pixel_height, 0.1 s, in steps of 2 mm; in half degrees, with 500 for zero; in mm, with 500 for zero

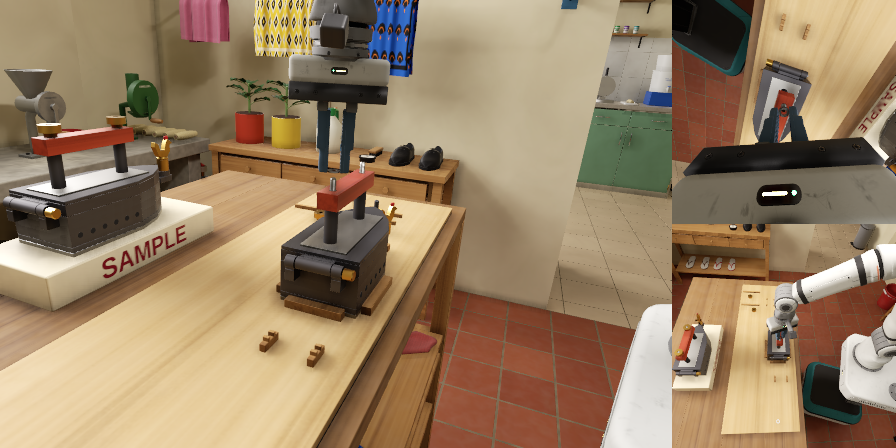R 3 118 547, -1 100 0, -100 -1 0, 14. Camera 1139, 2 34 94, 100 -5 0

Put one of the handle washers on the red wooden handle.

R333164508500500500498
